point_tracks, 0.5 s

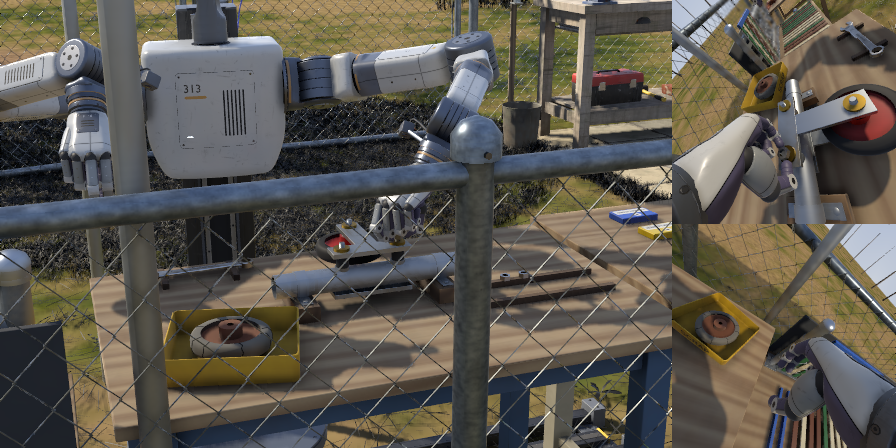R -363 -38 1502, 2 95 31, 17 30 -94, 45, tips 15 17 124, 24 76 126, 6 77 125, -10 40 66, -21 39 59. L 109 31 1644, 3 95 32, 82 -21 54, 11, tips 18 -29 107, 18 -65 108, 6 -44 72, -10 -39 62, -21 -39 56. Base. Camera 651, -2 -95 -31
0: (94.9, 123.5, 1.465)
1: (103.9, 193.2, 1.533)
2: (101.5, 204.8, 1.472)
3: (0.015, 0.017, 0.124)
4: (0.024, 0.076, 0.126)
5: (0.006, 0.077, 0.125)
6: (-0.010, 0.040, 0.066)
7: (-0.021, 0.039, 0.059)
10: (398.0, 173.7, 1.605)
11: (405.5, 239.3, 1.652)
12: (391.5, 243.2, 1.636)
13: (0.018, -0.029, 0.107)
14: (0.018, -0.065, 0.108)
15: (0.006, -0.044, 0.072)
16: (-0.010, -0.039, 0.062)
17: (-0.021, -0.039, 0.056)
base: (0.000, 0.000, 0.000)

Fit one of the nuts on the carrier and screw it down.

0: (94.8, 123.7, 1.465)
1: (103.7, 193.3, 1.532)
2: (101.3, 205.0, 1.472)
6: (-0.010, 0.040, 0.065)
7: (-0.021, 0.039, 0.058)
10: (398.5, 173.5, 1.608)
11: (399.8, 238.2, 1.660)
12: (396.9, 244.0, 1.632)
14: (0.017, -0.064, 0.108)
15: (0.006, -0.044, 0.074)
16: (-0.010, -0.040, 0.064)
17: (-0.021, -0.039, 0.059)
